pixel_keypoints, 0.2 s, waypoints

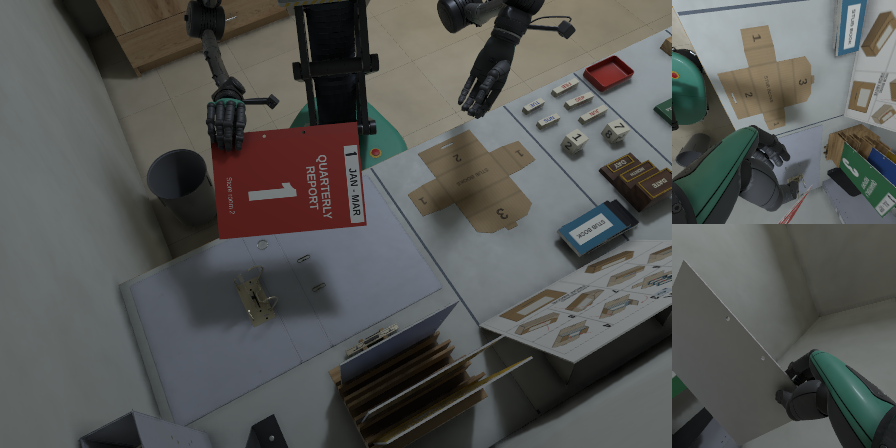R -204 -156 972, 6 95 -32, 21 -33 -92, 0, tips 16 46 122, 21 58 125, 2 55 125, -12 53 121, -27 55 110. L 291 -244 980, -54 79 -28, -13 -41 -90, 30, tips 15 -24 125, 21 -70 126, 4 -69 126, -12 -70 122, -27 -72 109. Base. Camera 1824, -5 -47 -88

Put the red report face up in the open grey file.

R424309525420383515420373510t499537475i498470483m503485491r501493496l500500500 L663266497641315492637342498t500500500i500500500m500500499l500500500 B500500500
